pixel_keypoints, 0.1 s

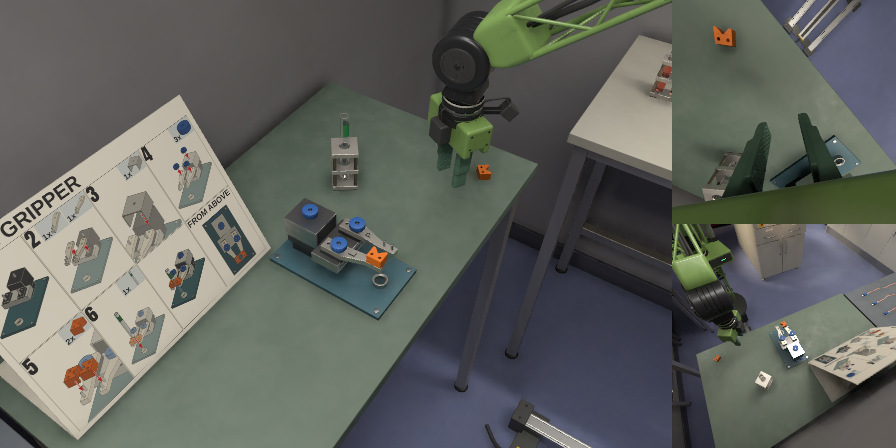R 195 -81 1094, 1 69 73, 42 66 -63, 36. Base. Camera 844, -1 -68 -73

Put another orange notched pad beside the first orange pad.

R638325533621394531635424530 B500500500
